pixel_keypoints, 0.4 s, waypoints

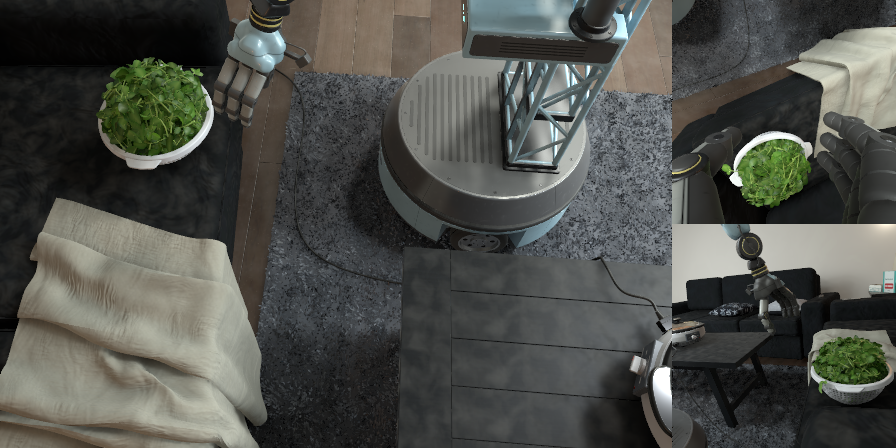R -179 -263 1282, -27 61 74, -38 64 -67, 106, tips 0 -70 176, 30 60 178, 0 60 178, -30 60 178. Camera 1273, 0 -47 -88

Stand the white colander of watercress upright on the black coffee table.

R434239532425299516398317526t500515499i500482500m500482500r500482500
